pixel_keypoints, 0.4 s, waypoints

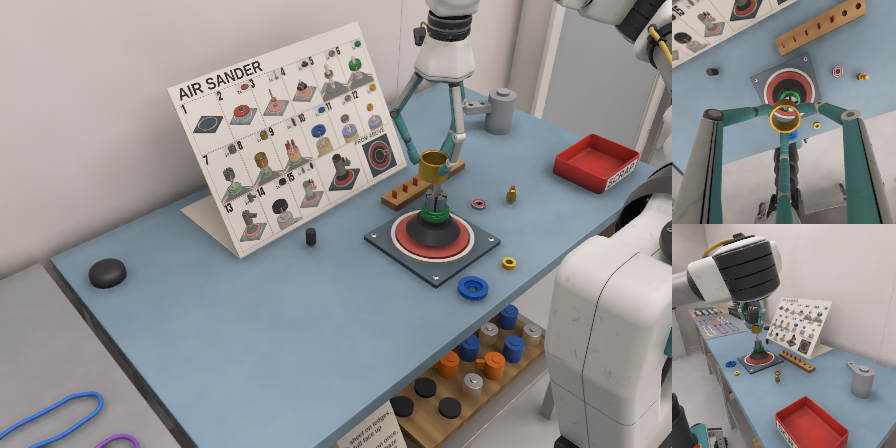R 154 -103 984, 0 79 62, 98 11 -14, 44, tips 0 -26 199, 25 15 200, -25 15 200. Base. Camera 705, -1 -78 -62

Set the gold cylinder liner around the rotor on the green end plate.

R610316518587415515617419518t500505499i491497498m509495498 B500500500
